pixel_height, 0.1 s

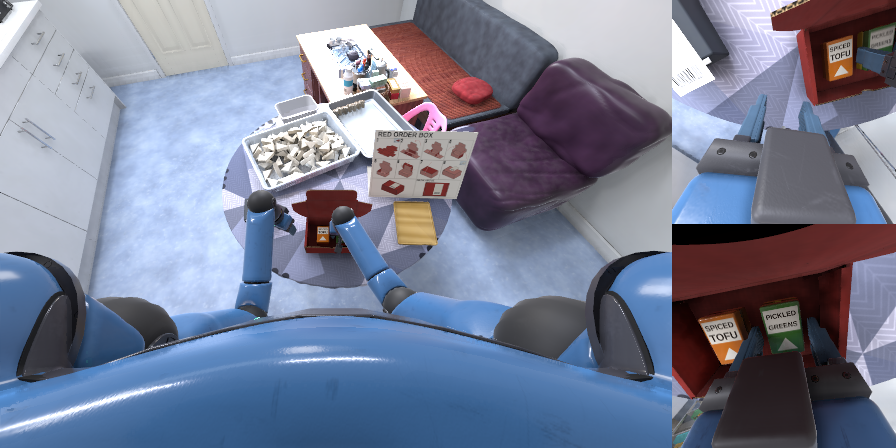R 26 853 403, 1 98 19, 100 -1 0, 64. L -185 750 380, 11 98 14, 90 -4 -43, 48. Base. Head 0 62. Camera 897, 0 88 47, 100 0 0

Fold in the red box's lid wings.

R341234043 L286228147500500500516 B500500500
